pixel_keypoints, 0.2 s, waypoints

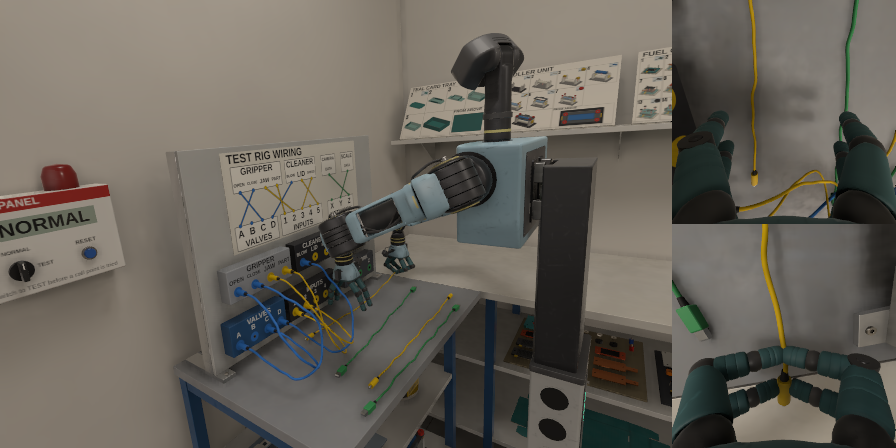R 260 209 1511, 7 97 23, -66 -13 74, 0, tips 18 -6 106, 19 5 106, -19 11 107, -19 -11 107. L 44 255 1203, 13 97 19, 79 1 -61, 112, tips 19 66 131, 19 -66 131, -19 -66 131, -19 66 131. Base. Camera 602, -8 -97 -23

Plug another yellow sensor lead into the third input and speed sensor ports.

R567528524569569524566567524t500511491i500484483m500482484r500518484 L508563500529619501497611501i500500500m500501500r500499500 B500500500
